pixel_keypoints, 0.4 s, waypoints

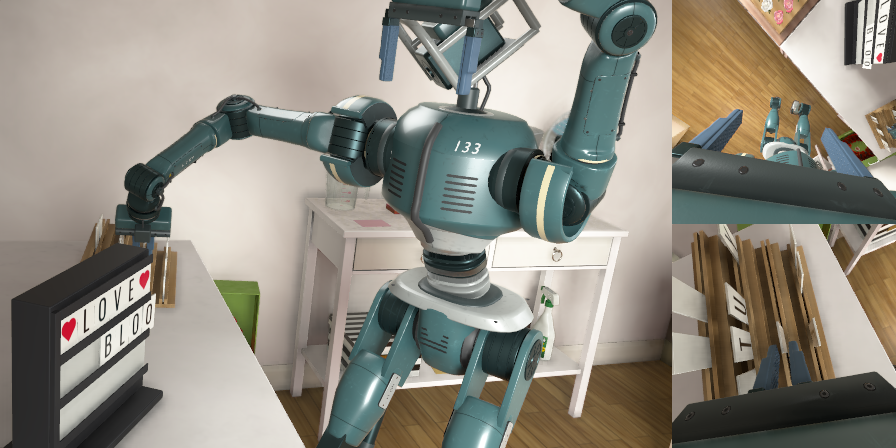R -418 58 1640, -19 68 71, 98 5 21, 15. L 118 -194 1011, -11 95 28, -79 -26 56, 110. Base. Camera 637, 11 -95 -28

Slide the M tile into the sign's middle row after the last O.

R308482500304539501313539499 L600146500 B500500500
